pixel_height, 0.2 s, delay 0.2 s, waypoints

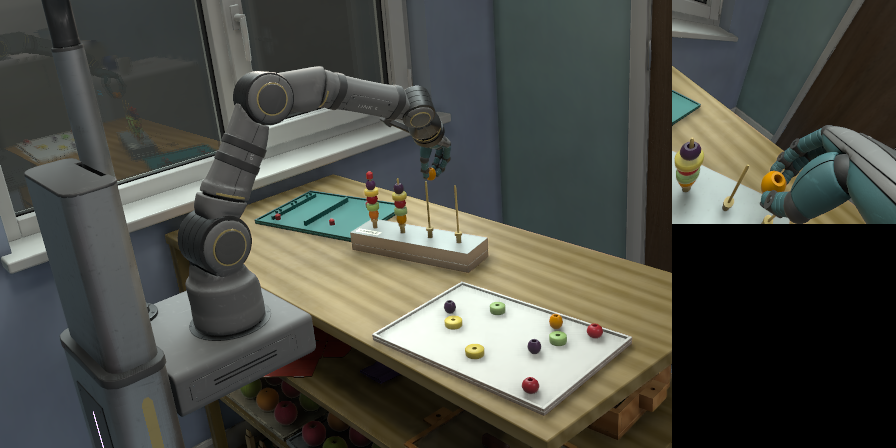R 142 530 1572, -21 95 22, 74 0 68, 16, tips 13 25 104, 20 54 105, 6 52 105. Base. Camera 746, -5 37 93, 99 12 0

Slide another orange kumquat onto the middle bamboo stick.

R424170207500500499485t501512497i499495499m500494498 B500500500
